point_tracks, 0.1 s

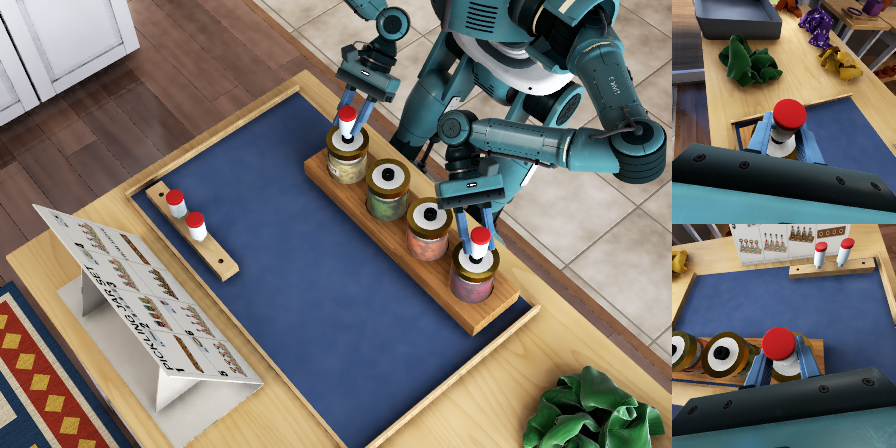R 22 -192 1689, -41 87 29, -80 -49 35, 30. L 249 37 1533, 17 98 3, -98 18 -9, 30. Base. Camera 1497, -2 -55 -84
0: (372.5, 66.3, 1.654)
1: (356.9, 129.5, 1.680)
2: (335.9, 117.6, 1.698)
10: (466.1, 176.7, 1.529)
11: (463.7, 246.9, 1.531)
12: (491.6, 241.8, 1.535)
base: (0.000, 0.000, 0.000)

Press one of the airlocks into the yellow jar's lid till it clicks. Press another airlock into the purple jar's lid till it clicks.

0: (372.6, 66.0, 1.654)
1: (360.3, 131.0, 1.677)
2: (332.6, 115.4, 1.700)
10: (466.3, 176.7, 1.529)
11: (459.3, 247.8, 1.530)
12: (496.0, 241.1, 1.536)
